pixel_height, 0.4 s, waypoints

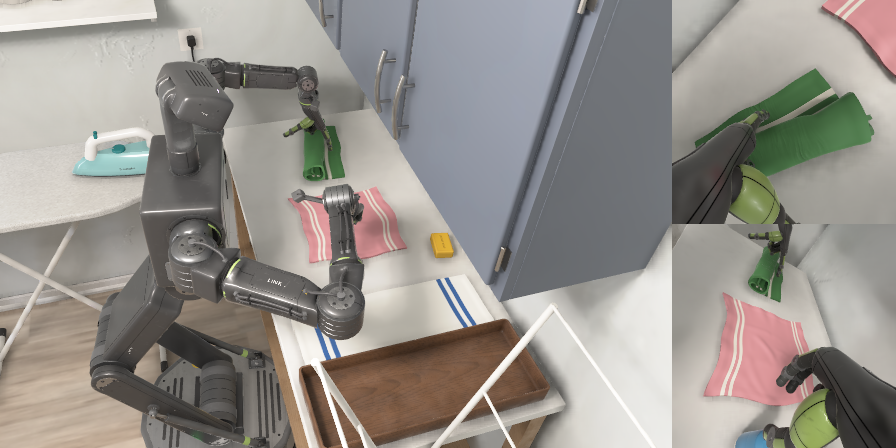R 47 1077 1125, 0 100 -1, 23 1 97, 45, tips 15 17 124, 23 76 125, 6 77 125, -10 40 66, -21 39 60. L -69 1154 1624, -53 84 -14, -81 -55 -21, 96, tips 11 16 121, 27 -144 96, 4 -154 101, -10 -40 66, -21 -39 59. Base. Camera 1228, 2 68 73, 100 -4 0

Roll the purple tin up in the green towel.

R338230151500500500501t500500500i500500500m500500500l500500500 L292127126500500500500i500500500m500500500l499500500 B500500500
